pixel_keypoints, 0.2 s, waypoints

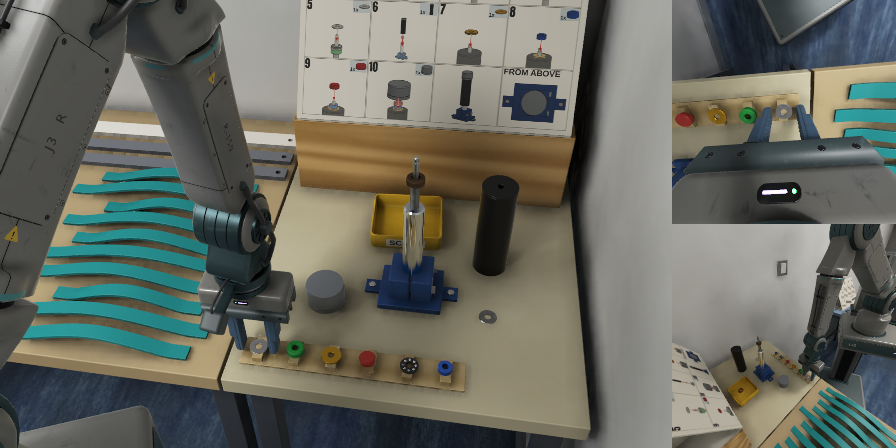R -105 156 921, 5 73 68, -98 -9 17, 35. Base. Camera 762, -5 -73 -68

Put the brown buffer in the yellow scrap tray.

R413551477 B500500500
